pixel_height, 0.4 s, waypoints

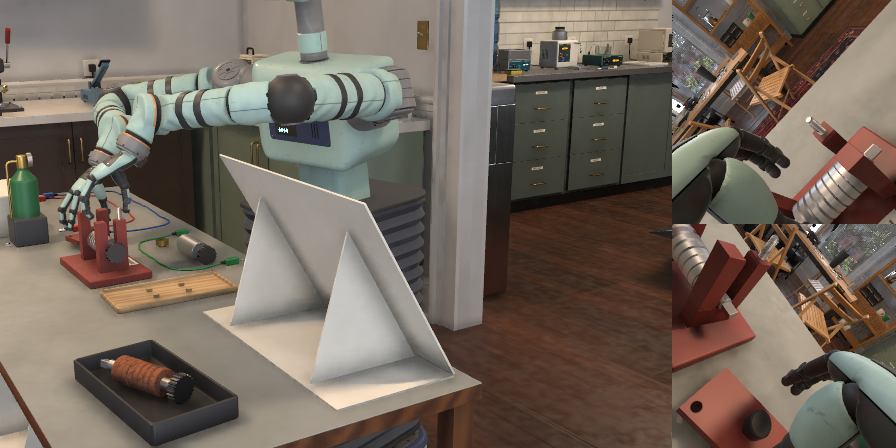R -525 437 1729, 0 100 0, -69 0 -72, 78, tips 12 -6 104, 18 85 106, 3 85 105. L -437 374 1564, 1 100 -1, 83 0 56, 59, tips 13 -4 105, 18 -75 106, 3 -75 106. Base. Camera 496, 0 25 97, 100 0 0

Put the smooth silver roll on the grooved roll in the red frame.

R087220059500500500501i500500500m500500500 L171195133501501500504t500503500i500497500m500498500 B500500500
